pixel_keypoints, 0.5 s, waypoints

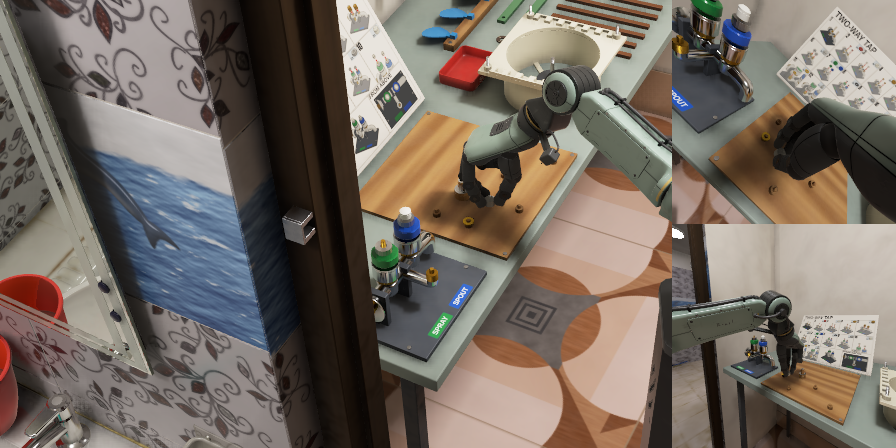R 265 -48 1910, 10 72 69, -94 -16 31, 9, tips 20 43 148, 31 71 150, 8 70 150, -13 49 72. Camera 1347, -10 -72 -68

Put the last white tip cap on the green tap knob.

R626345450634432452622429451t501508497i499497499m500496498r500501496
